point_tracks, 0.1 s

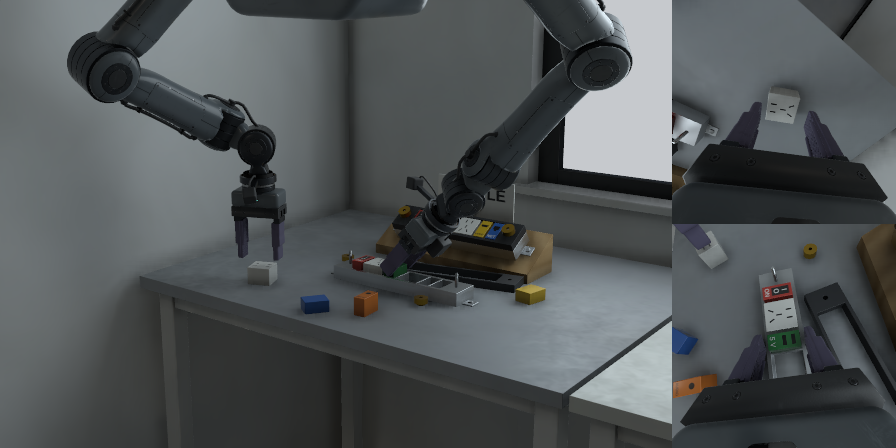R 119 74 1910, -51 62 60, 63 -20 75, 55. L -146 53 1951, 1 97 26, -96 -6 28, 61. Base. Camera 611, -1 -97 -26
0: (434.2, 223.1, 1.839)
1: (386.2, 267.1, 1.882)
2: (409.3, 257.9, 1.938)
10: (257.5, 189.9, 1.920)
11: (240.0, 249.1, 1.963)
12: (279.3, 252.1, 1.940)
base: (0.000, 0.000, 0.000)

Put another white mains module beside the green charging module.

0: (434.2, 223.1, 1.839)
1: (386.2, 267.1, 1.882)
2: (409.3, 257.9, 1.939)
10: (258.1, 193.6, 1.922)
11: (240.5, 252.6, 1.964)
12: (279.8, 255.7, 1.941)
